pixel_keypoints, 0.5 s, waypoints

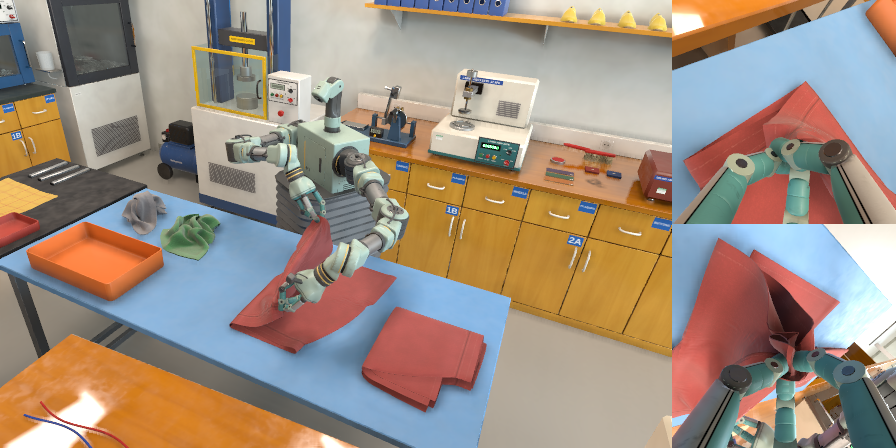R -66 -17 1570, 44 89 9, 77 -32 -55, 4, tips 0 -1 147, 10 10 146, -12 9 144. L -154 230 1276, -76 58 30, -59 -81 6, 9, tips 0 -5 139, -17 -4 135, -7 13 137. Base. Camera 940, 5 -87 -50

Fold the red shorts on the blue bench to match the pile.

R470459506481510507493499494t500532473i464474464m533479470 L493616513450629500461657505t500481487i485523478m531501480 B500500500
